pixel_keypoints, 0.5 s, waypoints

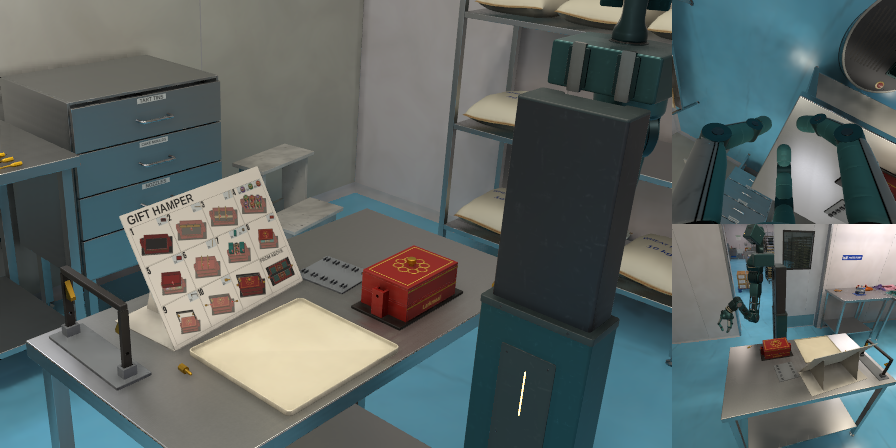R 546 -18 2038, -3 76 65, -77 40 -50, 35, tips 0 -26 152, 22 13 152, -23 13 152. Base. Camera 936, 4 -92 -40

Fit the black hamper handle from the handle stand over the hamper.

R727430500724482499711493501t500500500i499500500m500500500 B351500499
